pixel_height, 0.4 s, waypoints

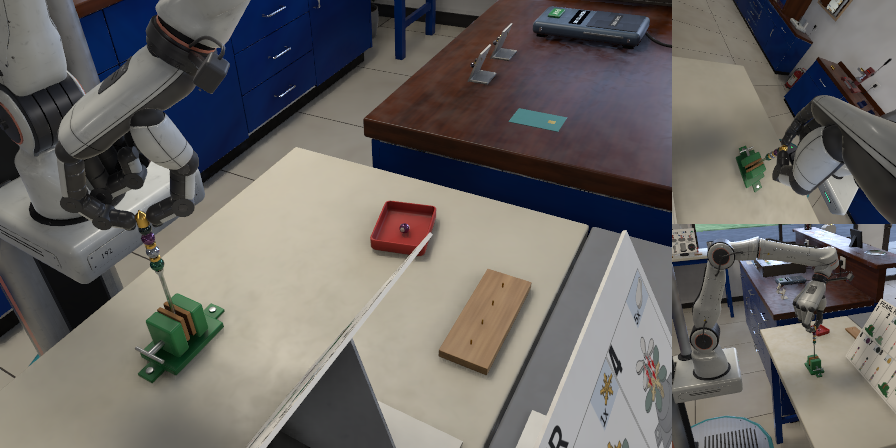R -240 394 526, -1 100 0, -99 -1 -10, 2, tips 24 49 155, 26 81 156, 9 64 89, -14 59 80, -31 59 73. Camera 579, -5 61 79, 100 8 0

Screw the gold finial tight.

R143224186500500500506t500497500i499504500m500500500r500500500l501500500
